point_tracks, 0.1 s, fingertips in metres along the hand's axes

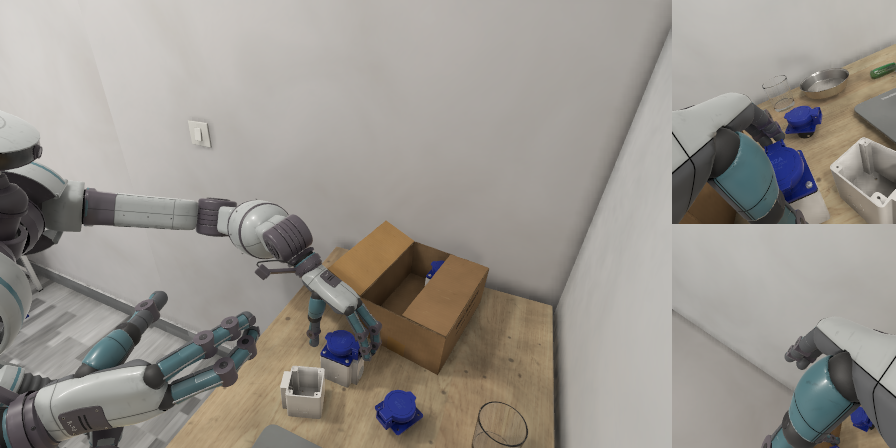R -171 112 468, 42 -50 76, 90 14 -41, 119, tips 21 -14 152, 30 130 154, 6 130 155. L 9 255 805, 9 96 26, -88 -4 46, 108, tips 21 6 153, 30 -121 154, 6 -122 154. Camera 715, 1 -86 -51
0: (111.3, 396.4, 0.377)
1: (155.8, 301.5, 0.496)
2: (241.2, 328.5, 0.439)
3 thumb: (0.021, -0.014, 0.152)
4 index: (0.030, 0.130, 0.154)
5 middle: (0.006, 0.130, 0.155)
10: (334.1, 291.5, 0.774)
11: (313.5, 338.0, 0.834)
12: (367.4, 349.3, 0.775)
13 thumb: (0.021, 0.006, 0.153)
14 index: (0.030, -0.121, 0.154)
15 middle: (0.006, -0.122, 0.154)

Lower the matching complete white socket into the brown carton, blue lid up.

0: (111.6, 396.3, 0.377)
1: (156.0, 301.4, 0.496)
2: (241.4, 328.3, 0.440)
10: (334.3, 299.4, 0.783)
11: (315.8, 345.3, 0.841)
12: (365.0, 356.0, 0.786)
13 thumb: (0.021, 0.002, 0.153)
14 index: (0.030, -0.116, 0.154)
15 middle: (0.006, -0.118, 0.154)
